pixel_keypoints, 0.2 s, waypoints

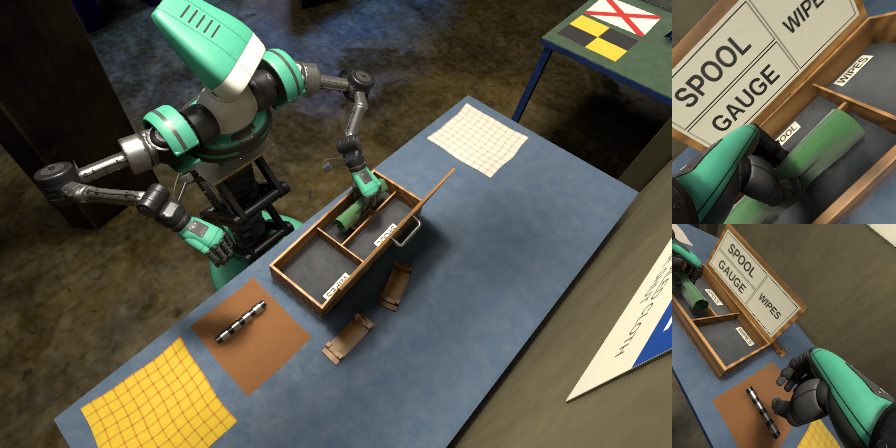R -305 73 1138, 7 59 81, 94 24 -26, 17, tips 15 31 125, 21 63 125, 4 62 126, -13 63 121, -28 65 110. L 93 -64 1467, 0 59 81, -62 -63 46, 16, tips 19 -22 126, 22 -55 127, 3 -51 126, -12 -52 122, -28 -51 110. Base. Camera 2069, 2 -57 -82

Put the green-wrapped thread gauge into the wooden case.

R370500500379537499389542501t500500500i500501500m500500500r500500500l500500500 L527439508524471505528476510t499460486i498523491m501509495r500503499l501501500 B500500500
